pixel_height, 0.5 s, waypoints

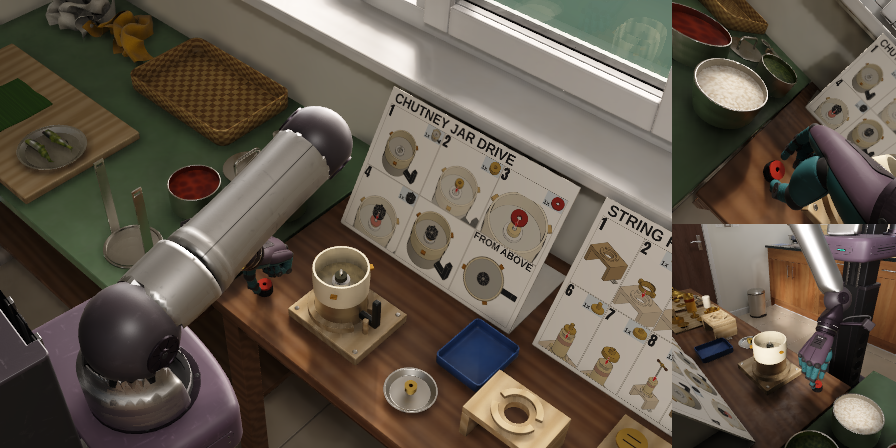R -140 1280 1134, 0 100 0, 53 0 85, 19, tips 15 23 124, 15 71 125, 6 43 73, -10 40 64, -22 40 56. Base. Camera 1313, 0 71 71, 100 0 0

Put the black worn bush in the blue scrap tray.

R263238146500508500500t500500500i500500500m500500502r500500502l501500503 B500500500
